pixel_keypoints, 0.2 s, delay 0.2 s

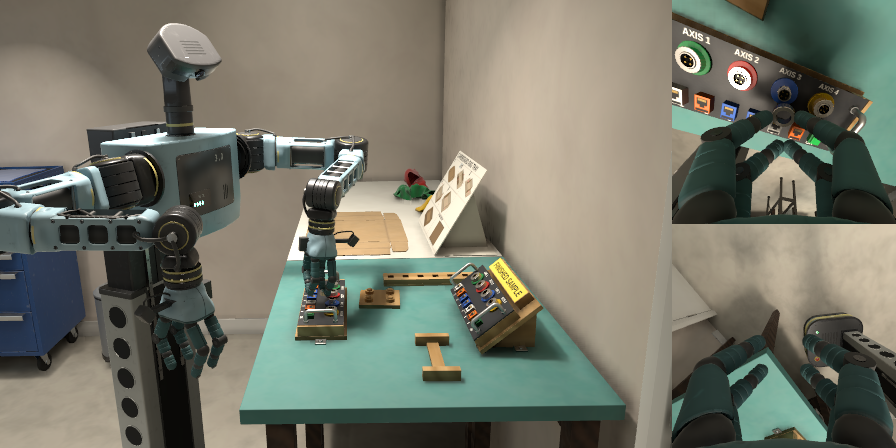R -235 222 933, 3 97 26, -85 -11 51, 38, tips 18 -27 131, 19 27 131, -19 26 131, -19 -26 131. L -42 148 1316, -7 97 23, 32 24 -92, 21, tips 19 18 131, 19 -19 131, -19 -6 131, -19 7 131. Base. Camera 561, -3 -97 -26

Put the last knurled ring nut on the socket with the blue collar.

R349599500370709498342696501i500501500m500500500r500500500 L488520503486598508482593498t500497499i500505499m500504498r500497498 B500500500
